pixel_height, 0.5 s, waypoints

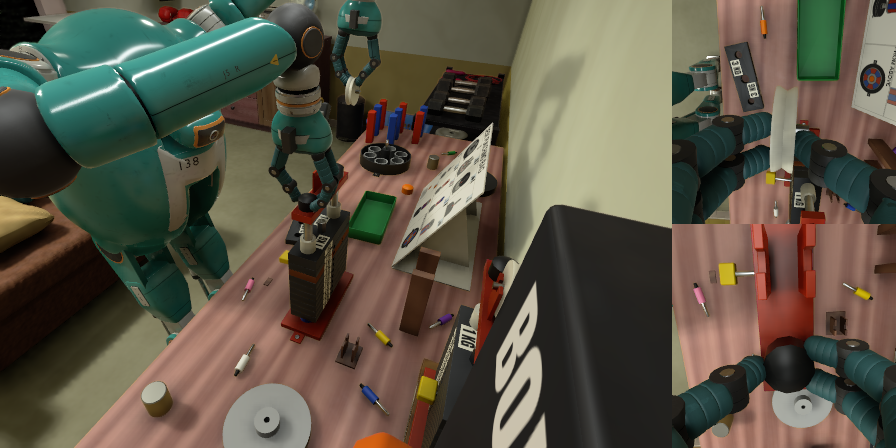R -35 313 495, 5 100 6, 93 -2 -37, 21, tips 0 -18 144, 12 20 146, -12 20 146. L 48 211 824, -3 100 1, 92 3 -38, 9, tips 0 12 145, 12 -13 146, -12 -13 146. Base. Camera 623, 3 60 80, 100 -4 0

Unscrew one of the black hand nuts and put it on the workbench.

R306195311496365490485t500531483i500474489m500474489 L353077412500500500491t500485493i500513495m500513495 B500500500
